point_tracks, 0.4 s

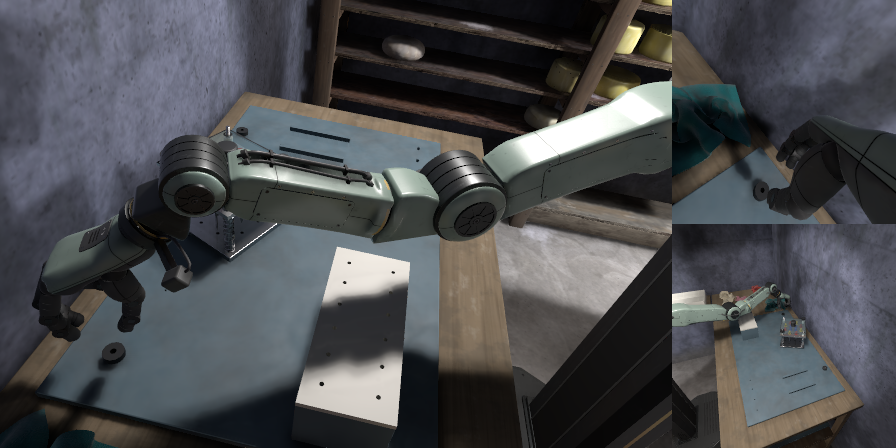R -311 129 587, -18 74 64, -97 -3 -24, 42, tips 19 25 149, 31 86 150, 8 87 150, -13 48 80. Base. Camera 1493, 12 -75 -66
0: (81.4, 257.9, 0.509)
1: (123.8, 320.8, 0.594)
2: (71.7, 322.1, 0.579)
3: (0.019, 0.025, 0.149)
4: (0.031, 0.086, 0.150)
5: (0.008, 0.087, 0.150)
6: (-0.013, 0.048, 0.080)
base: (0.000, 0.000, 0.000)

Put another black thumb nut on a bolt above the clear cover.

0: (84.8, 264.6, 0.519)
1: (125.3, 325.9, 0.604)
2: (74.2, 327.0, 0.588)
3: (0.020, 0.025, 0.149)
